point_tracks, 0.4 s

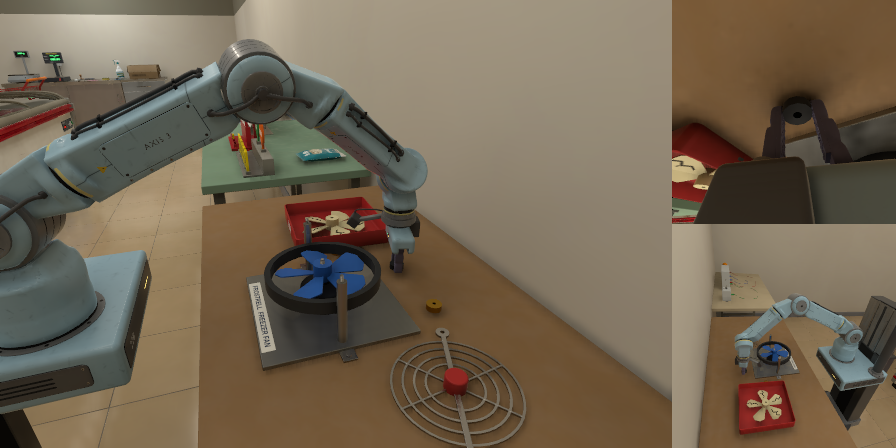R 129 75 823, 1 91 42, 1 42 -91, 28. Base. Camera 429, -2 -91 -41
0: (398.0, 206.5, 0.773)
1: (393.2, 252.5, 0.845)
2: (396.5, 263.6, 0.802)
base: (0.000, 0.000, 0.000)

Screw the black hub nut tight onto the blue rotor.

0: (398.1, 207.0, 0.771)
1: (393.7, 254.1, 0.839)
2: (396.4, 263.1, 0.804)
